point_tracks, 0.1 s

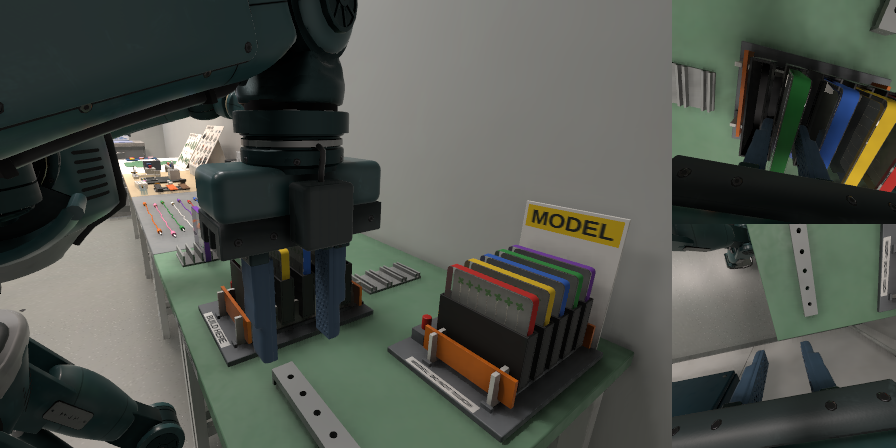R -28 77 249, -1 96 28, 83 -15 53, 40. L -51 38 647, -2 96 28, -83 14 -53, 27. Base. Camera 358, 1 -96 -28
0: (292.2, 162.5, 0.215)
1: (258.0, 341.6, 0.233)
2: (331.4, 315.6, 0.265)
10: (308.0, 180.3, 0.613)
11: (297.3, 245.2, 0.634)
12: (319.1, 240.9, 0.659)
base: (0.000, 0.000, 0.000)

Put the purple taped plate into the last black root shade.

0: (292.2, 162.6, 0.215)
1: (257.9, 341.7, 0.233)
2: (331.4, 315.7, 0.265)
10: (307.9, 174.2, 0.609)
11: (297.2, 239.7, 0.631)
12: (319.1, 235.5, 0.656)
